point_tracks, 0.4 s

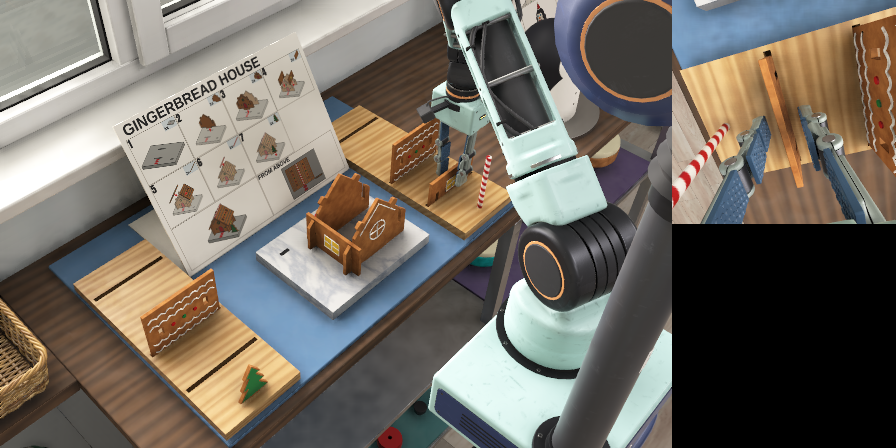R 228 -106 1479, 0 71 70, -71 -49 50, 34. Base. Camera 1052, 0 -70 -71
0: (458.3, 119.3, 1.395)
1: (462.3, 175.2, 1.466)
2: (440.5, 162.7, 1.493)
base: (0.000, 0.000, 0.000)

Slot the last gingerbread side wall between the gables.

0: (458.4, 119.0, 1.395)
1: (455.6, 171.0, 1.473)
2: (447.2, 166.2, 1.484)
